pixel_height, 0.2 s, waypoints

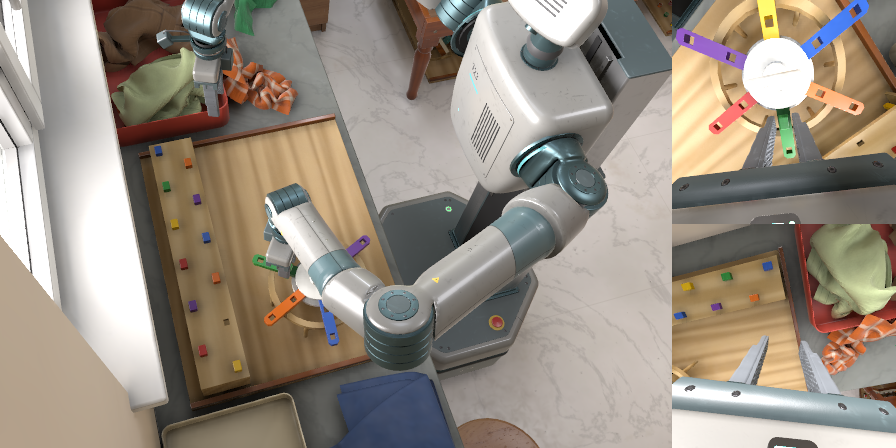R -175 1242 941, 0 100 0, 7 0 100, 52. L -5 1349 596, 0 100 0, -29 0 -96, 28. Base. Camera 1465, 7 89 46, 100 -7 0

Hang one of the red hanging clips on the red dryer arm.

R215099223500500500500 L286262127 B500500500
